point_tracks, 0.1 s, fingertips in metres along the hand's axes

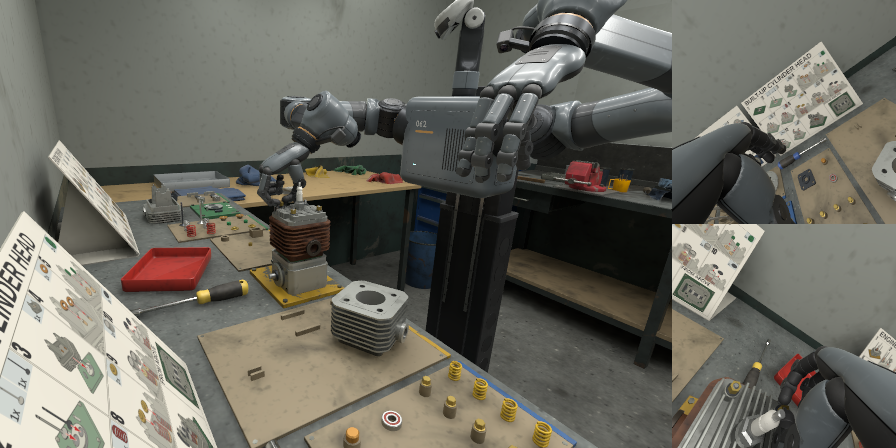R -120 -40 795, -4 95 30, -93 8 -36, 0, tips 17 36 106, 25 57 109, 6 44 71, -13 40 63. L 197 -73 441, -3 96 29, 77 -16 62, 96, tips 17 13 122, 29 -106 123, 6 -107 125, -18 -107 121. Base. Camera 379, 4 -95 -29
0: (278.9, 147.8, 0.759)
1: (283.9, 204.0, 0.799)
2: (274.8, 204.6, 0.792)
3 thumb: (0.017, 0.036, 0.106)
4 index: (0.025, 0.057, 0.109)
5 middle: (0.006, 0.044, 0.071)
6 ring: (-0.013, 0.040, 0.063)
10: (517.8, 52.3, 0.405)
11: (522.1, 159.2, 0.476)
12: (473.9, 165.3, 0.405)
13 thumb: (0.017, 0.013, 0.122)
14 index: (0.029, -0.106, 0.123)
15 middle: (0.006, -0.107, 0.125)
16 ring: (-0.018, -0.107, 0.121)
base: (0.000, 0.000, 0.000)

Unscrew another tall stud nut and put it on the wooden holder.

0: (278.5, 148.4, 0.760)
1: (283.2, 204.2, 0.802)
2: (275.4, 205.5, 0.789)
3 thumb: (0.018, 0.042, 0.104)
4 index: (0.024, 0.049, 0.105)
5 middle: (0.006, 0.044, 0.069)
6 ring: (-0.013, 0.040, 0.062)
10: (518.1, 52.1, 0.406)
11: (522.2, 158.9, 0.477)
12: (474.2, 164.9, 0.405)
